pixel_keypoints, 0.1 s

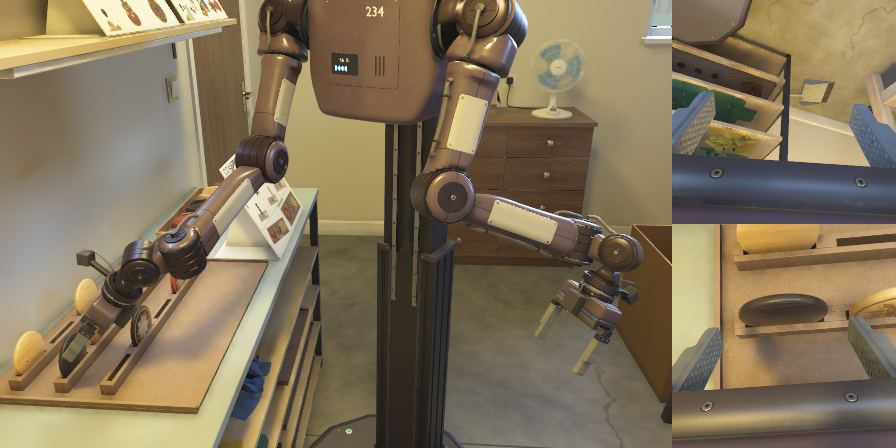R -477 216 1106, -63 70 35, 10 -38 92, 102. L 419 235 1083, -43 88 23, 25 36 -90, 110. Base. Camera 696, -2 -93 -37

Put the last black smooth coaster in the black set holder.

R275626512227714512260660511 L755605500743716500702659500 B500500500
